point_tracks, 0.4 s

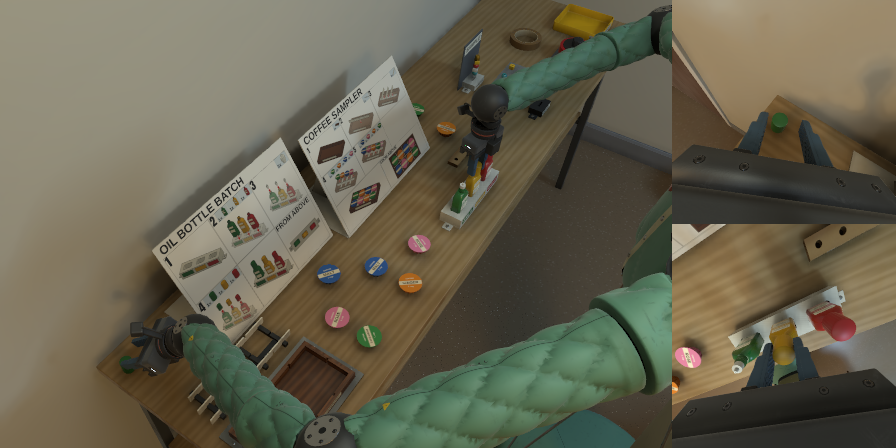R 363 -146 1647, 1 66 75, 73 -52 44, 26. L -433 276 1355, -77 27 58, 22 -74 64, 44. Base. Camera 1270, -1 -66 -75
0: (482.7, 131.1, 1.557)
1: (469.4, 170.9, 1.637)
2: (480.7, 162.3, 1.657)
10: (166.7, 343.0, 1.285)
11: (138.4, 339.5, 1.375)
12: (125.7, 365.5, 1.334)
base: (0.000, 0.000, 0.000)

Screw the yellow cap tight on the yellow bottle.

0: (483.1, 131.0, 1.557)
1: (471.2, 166.3, 1.648)
2: (479.0, 166.7, 1.647)
10: (166.8, 343.0, 1.285)
11: (138.4, 339.5, 1.375)
12: (125.8, 365.5, 1.334)
